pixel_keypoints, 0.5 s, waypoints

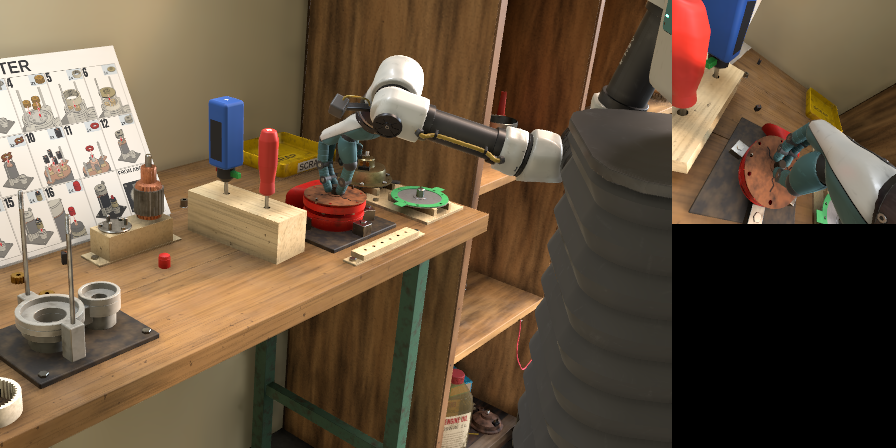R 1 -65 1424, -8 92 38, -64 -34 69, 6, tips 15 36 124, 24 56 125, 6 58 125, -9 40 59, -21 39 53. Base. Camera 557, 7 -92 -38

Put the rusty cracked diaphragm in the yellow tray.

R507301498506407500498402497t501509497i499496499m500495498r499501499l500501498 B500500500
